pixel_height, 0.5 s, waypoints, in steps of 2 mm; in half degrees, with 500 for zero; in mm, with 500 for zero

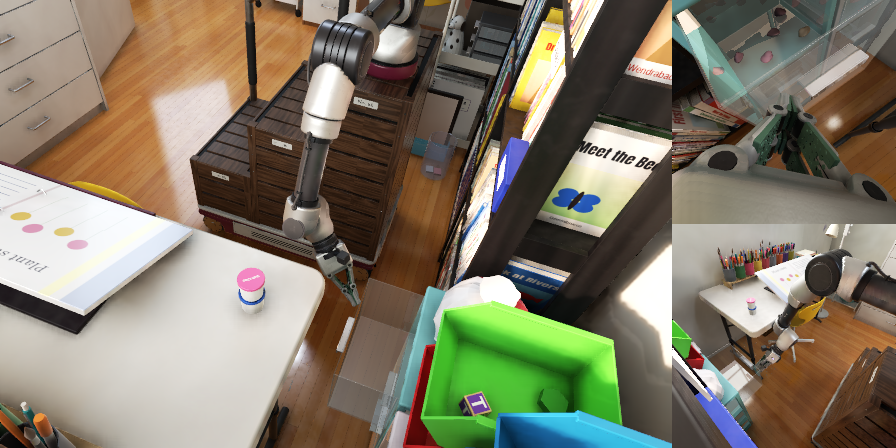R 133 951 641, 50 71 -49, -86 35 -38, 0. Camera 1492, 7 73 68, 100 -9 0

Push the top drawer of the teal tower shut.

R391309271500500500500
